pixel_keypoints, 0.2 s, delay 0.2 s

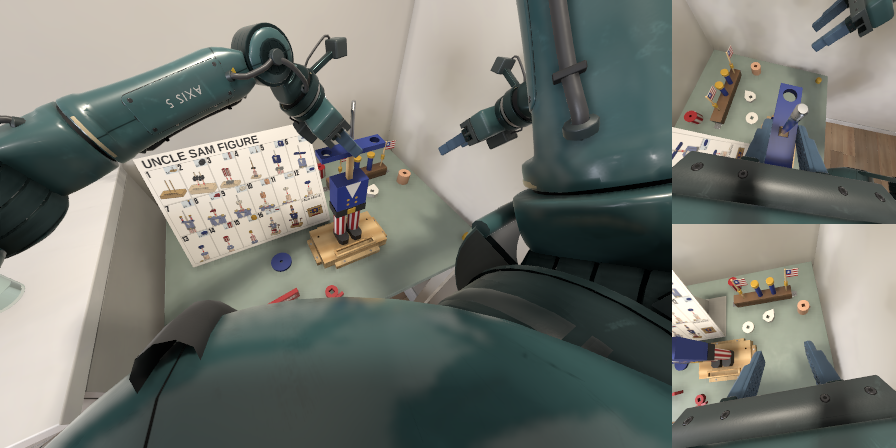R 274 -181 515, -26 12 96, 88 -38 29, 56. L 28 -157 444, 58 26 77, 41 73 -55, 33. Base. Head -29 52. Camera 574, 0 -62 -78

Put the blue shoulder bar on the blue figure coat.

R669335500 L476367616514417614509409571 B500500500
